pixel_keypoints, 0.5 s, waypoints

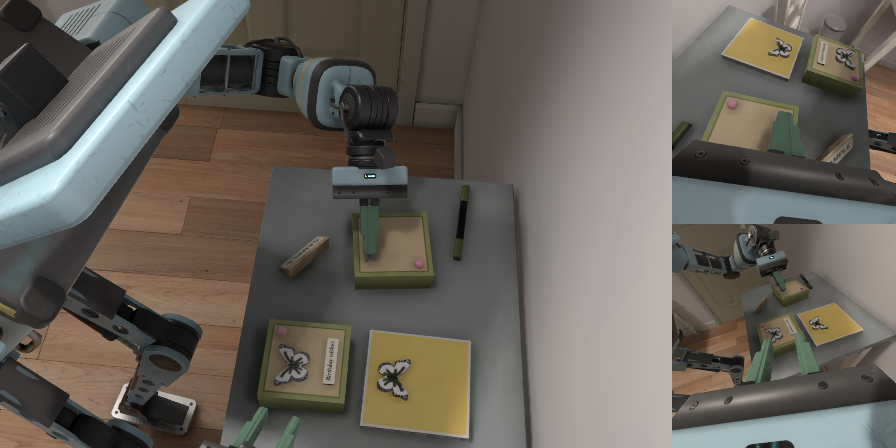R -70 234 894, 31 -44 84, 95 22 -24, 30. L 52 34 1166, 1 100 7, -100 2 -2, 0. Base. Camera 1027, 0 -59 -81

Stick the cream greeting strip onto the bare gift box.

R396886500 L532418505525536505540534505 B500500500
